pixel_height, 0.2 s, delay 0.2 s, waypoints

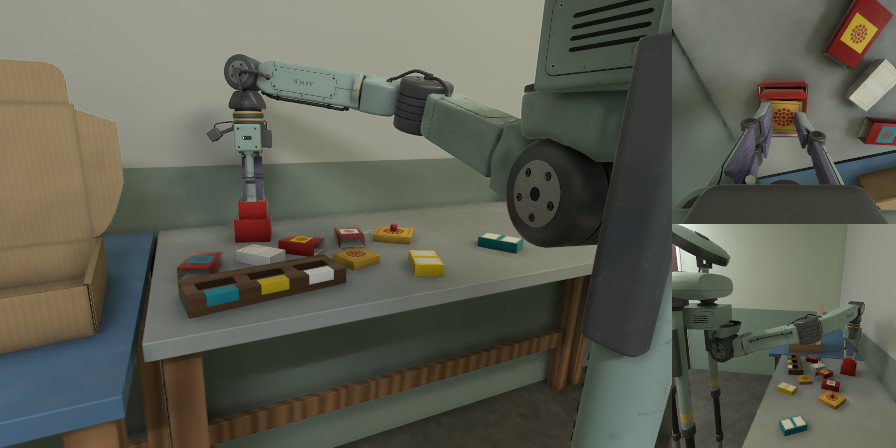R -182 144 834, 0 100 0, 10 0 -99, 30. Base. Camera 245, 0 25 97, 100 -1 0

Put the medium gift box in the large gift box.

R252210063500497500501 B500500500
